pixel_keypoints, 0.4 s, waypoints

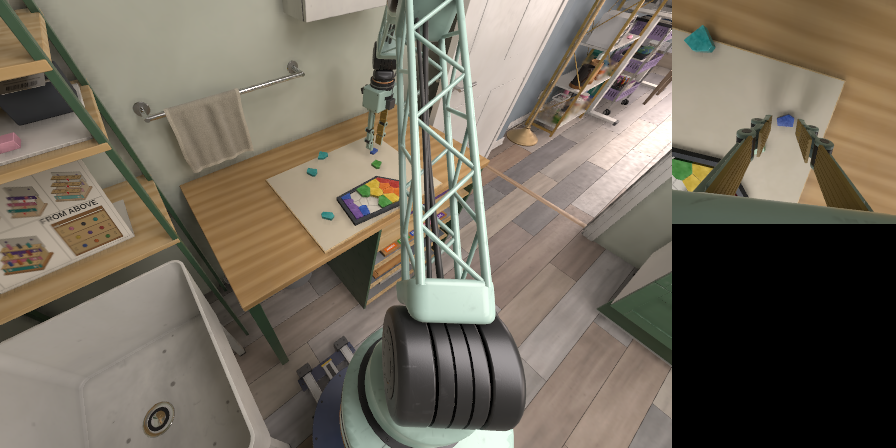R 168 -359 1216, -1 65 76, 72 -52 45, 49. Base. Camera 784, 0 -63 -77

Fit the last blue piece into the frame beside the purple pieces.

R540345516531388517541378515 B500500500
